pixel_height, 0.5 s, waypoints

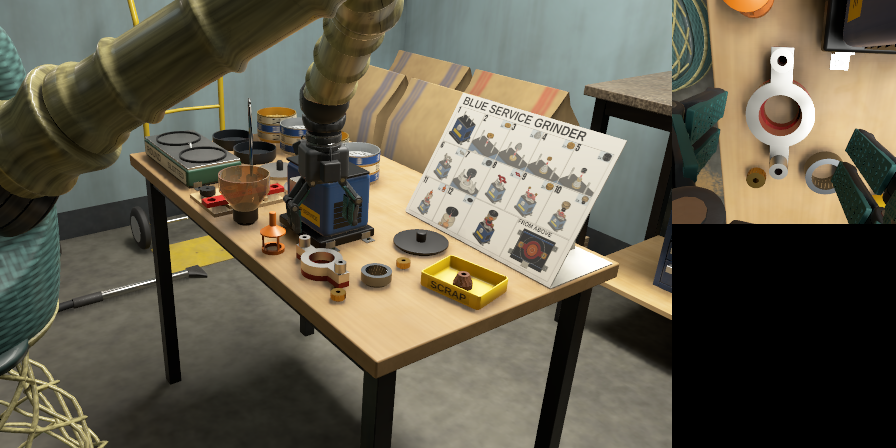R -13 507 1127, 0 100 0, 94 0 34, 96. Base. Camera 611, 1 41 91, 100 -2 0

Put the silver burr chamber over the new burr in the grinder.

R321238070500469500500 B500500500
